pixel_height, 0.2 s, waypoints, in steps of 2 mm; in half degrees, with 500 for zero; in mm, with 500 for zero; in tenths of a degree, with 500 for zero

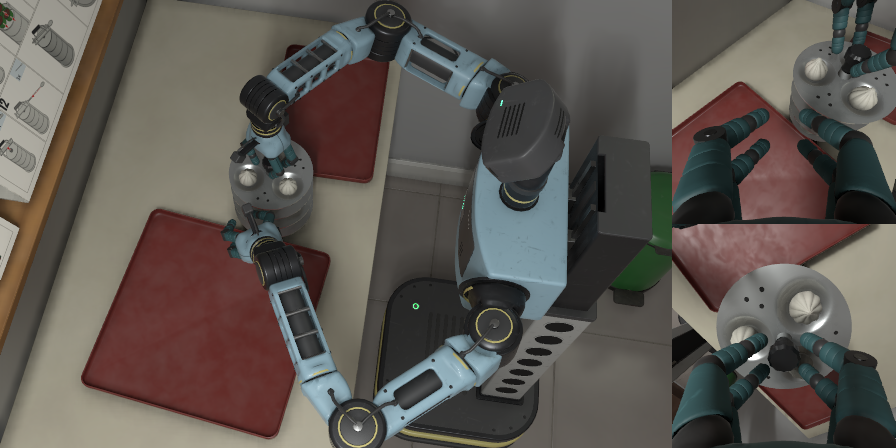R -96 1434 839, 0 100 0, -74 0 67, 31, tips 18 -23 130, 19 24 131, -19 24 131, -19 -24 131. L -138 1439 690, -33 67 67, 89 0 45, 28, tips 19 22 131, 19 -22 131, -19 -23 131, -19 23 131. Base. Camera 2390, 2 90 44, 100 -3 0

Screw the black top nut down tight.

R269160478500418500499t500499500i500500500m500501500r500500500 L246227475500500500499t500500500i500500500m500500500r500500500 B500500500
